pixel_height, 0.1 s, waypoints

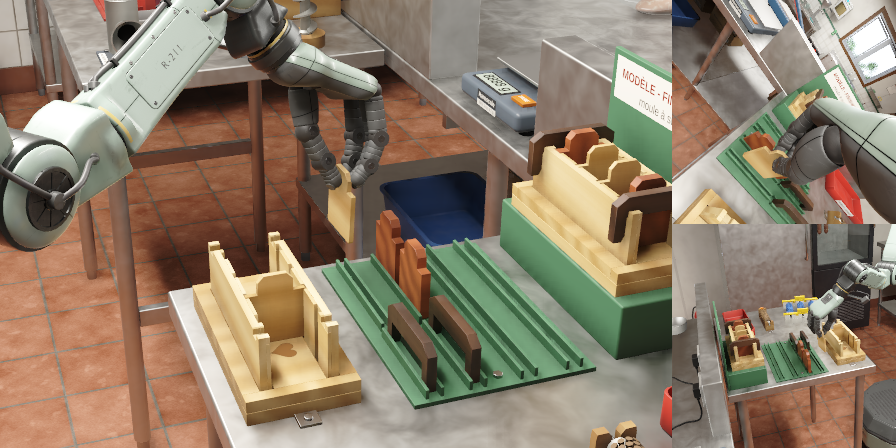R 5 541 1203, 13 97 -22, 88 -1 48, 0, tips 20 45 149, 28 66 150, 5 64 151, -16 58 146. Base. Camera 694, 0 45 89, 100 0 0

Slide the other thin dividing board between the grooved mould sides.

R337169161500488500499t501515495i499490496m501493497r500501500 B500500500
